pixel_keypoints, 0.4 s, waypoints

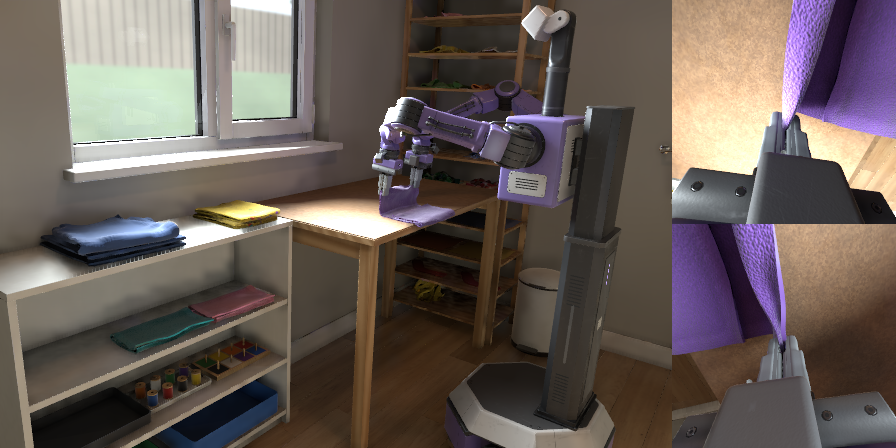R 303 -154 2099, -12 94 32, -78 -28 56, 6. L 169 -115 1932, -12 94 32, 77 29 -56, 6. Base. Camera 1243, 3 -97 -25

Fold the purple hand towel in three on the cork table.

R596391480589436486586435482 L566398478559448484555446481 B500500500
